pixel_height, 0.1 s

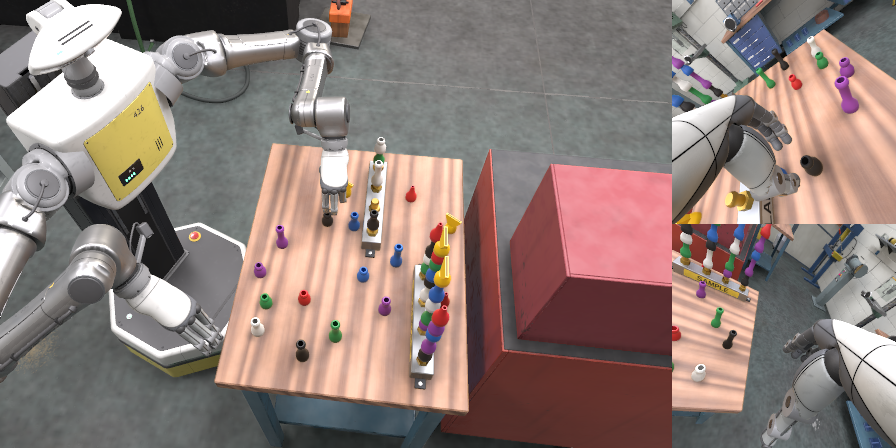R -280 933 389, 0 100 0, 88 0 -48, 104, tips 9 -10 133, 25 112 135, 7 113 135, -11 113 131. L -16 1101 805, 1 100 1, -5 -1 100, 41, tips 14 -22 134, 26 -79 136, 7 -79 136, -11 -44 71. Base. Camera 1196, 0 83 55, 100 0 0

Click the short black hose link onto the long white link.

R188323263500500500500 L327207069499506500501t500500500i500500500m500500500r500500499 B500500500
